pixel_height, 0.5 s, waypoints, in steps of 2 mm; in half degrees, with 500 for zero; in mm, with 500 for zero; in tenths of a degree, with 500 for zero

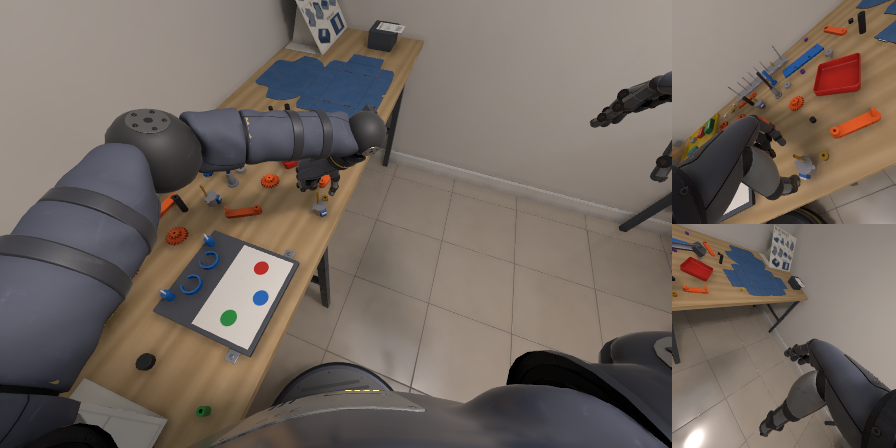R 429 265 320, 0 100 0, -14 0 99, 96, tips 15 -12 123, 21 106 124, 4 106 125, -13 107 122, -28 104 102. L -42 499 443, 0 100 0, 94 0 -34, 32, tips 15 -14 124, 16 -79 125, 6 -43 75, -10 -40 66, -21 -39 60. Base. Camera 1394, 0 83 56, 100 0 0

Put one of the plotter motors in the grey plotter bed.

R628143564t500500500 L319204414501501500501t500500500m500500500r500500501l500500501 B500500500
